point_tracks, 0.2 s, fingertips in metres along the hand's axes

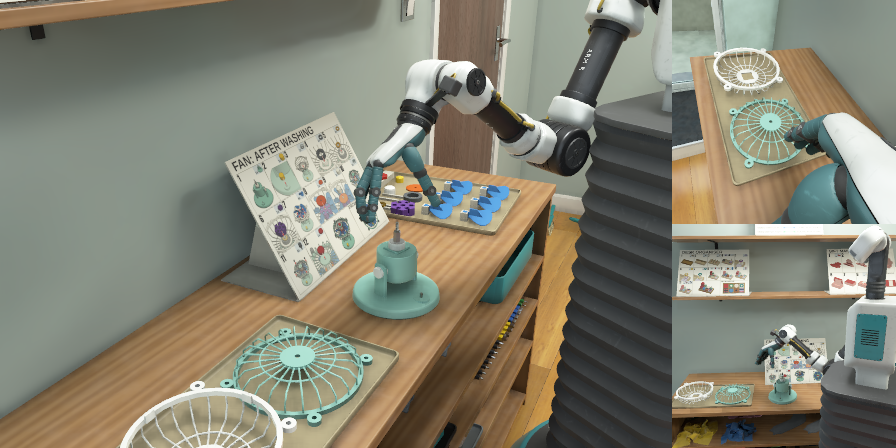R 109 -27 1011, 21 98 3, -94 21 -26, 96, tips 15 -12 123, 21 106 124, 4 106 125, -13 107 122, -28 104 102. Base. Camera 627, -2 -91 -41
0: (386.1, 134.6, 1.007)
1: (433.3, 199.3, 1.026)
2: (368.5, 213.8, 0.996)
3 thumb: (0.015, -0.012, 0.123)
4 index: (0.021, 0.106, 0.124)
5 middle: (0.004, 0.106, 0.125)
6 ring: (-0.013, 0.107, 0.122)
7 little: (-0.028, 0.104, 0.102)
base: (0.000, 0.000, 0.000)

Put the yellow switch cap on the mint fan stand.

0: (382.3, 136.0, 1.033)
1: (434.9, 195.0, 1.041)
2: (369.0, 214.4, 1.042)
